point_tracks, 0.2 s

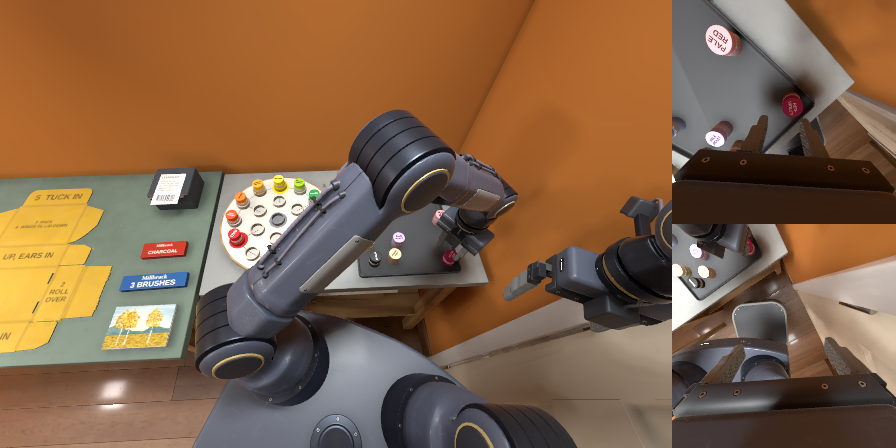R 321 123 413, 0 53 85, 93 32 -20, 110. L 292 63 722, 0 53 85, 64 65 -41, 44. Base. Head 22 58. Camera 729, 0 -53 -85
0: (624.4, 276.6, 0.311)
1: (506.7, 290.2, 0.426)
2: (602.2, 323.7, 0.400)
10: (467.6, 222.8, 0.620)
11: (458.8, 256.3, 0.709)
12: (439.0, 239.2, 0.734)
base: (0.000, 0.000, 0.000)
head: (0.386, 1.015)

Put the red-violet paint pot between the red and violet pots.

0: (624.3, 276.6, 0.311)
1: (506.7, 290.2, 0.426)
2: (602.2, 323.7, 0.400)
10: (473.3, 225.3, 0.628)
11: (464.2, 258.1, 0.717)
12: (444.4, 241.1, 0.743)
head: (0.385, 1.014)
